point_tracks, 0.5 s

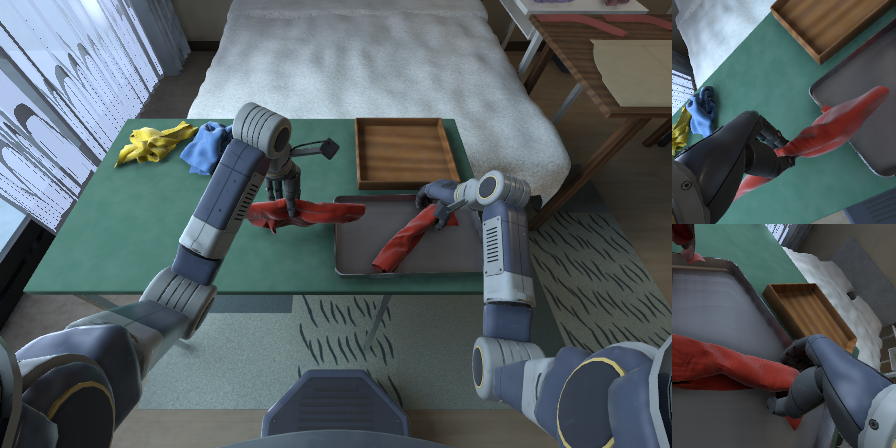R 243 -24 776, 0 55 83, -43 -75 50, 60, tips 15 9 124, 21 84 126, 4 84 125, -13 85 122, -28 87 109. L -96 -34 667, 0 83 56, 0 56 -83, 0, tips 15 -35 126, 23 -51 126, 4 -50 125, -13 -48 122, -28 -49 109. Base. Head 0 57. Camera 1452, 0 -56 -83
0: (442.7, 182.9, 0.676)
1: (438.3, 225.4, 0.756)
2: (420.0, 202.5, 0.796)
3: (0.015, 0.009, 0.124)
4: (0.021, 0.084, 0.126)
5: (0.004, 0.084, 0.125)
6: (-0.013, 0.085, 0.122)
7: (-0.028, 0.087, 0.109)
10: (286.9, 156.1, 0.599)
11: (291.3, 209.9, 0.659)
12: (292.4, 205.3, 0.675)
13: (0.015, -0.035, 0.126)
14: (0.023, -0.051, 0.126)
15: (0.004, -0.050, 0.125)
16: (-0.013, -0.048, 0.122)
17: (-0.028, -0.049, 0.109)
base: (0.000, 0.000, 0.000)
head: (-0.001, 0.999)

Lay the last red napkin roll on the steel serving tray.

0: (445.2, 178.0, 0.661)
1: (439.8, 222.1, 0.741)
2: (422.0, 198.9, 0.781)
4: (0.021, 0.084, 0.125)
6: (-0.012, 0.086, 0.122)
10: (286.9, 155.9, 0.599)
11: (291.3, 209.9, 0.658)
12: (292.4, 205.2, 0.675)
13: (0.018, -0.063, 0.115)
14: (0.020, -0.037, 0.120)
15: (0.004, -0.045, 0.123)
16: (-0.013, -0.047, 0.122)
